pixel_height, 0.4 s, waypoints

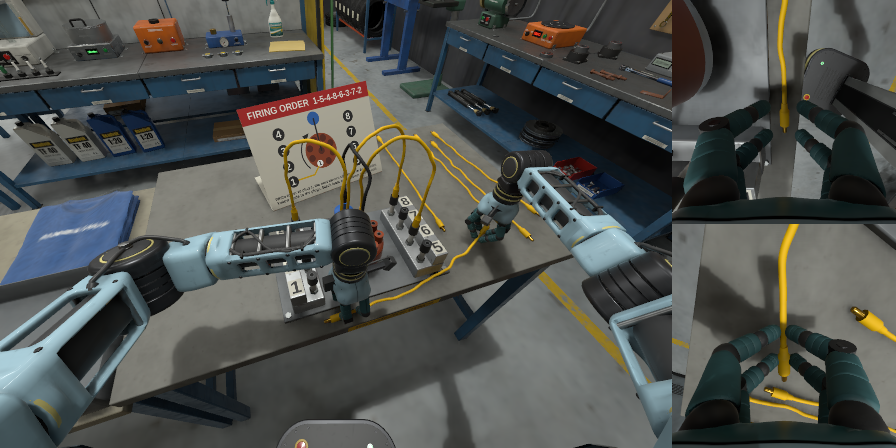R 399 552 448, 0 100 0, -71 0 71, 3, tips 19 -11 129, 19 9 129, -19 12 130, -19 -13 130. L 24 525 236, 1 100 0, 32 0 -95, 26, tips 19 21 131, 19 -22 131, -19 -21 131, -19 21 131. Base. Head 0 49. Camera 591, 0 75 66, 100 0 0

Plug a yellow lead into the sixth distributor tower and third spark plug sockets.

R480232040500500500497t500521489i500470480m500466478r500535478 L347311020501499500482t500495499i500506499m500507499r500493499 B500500500
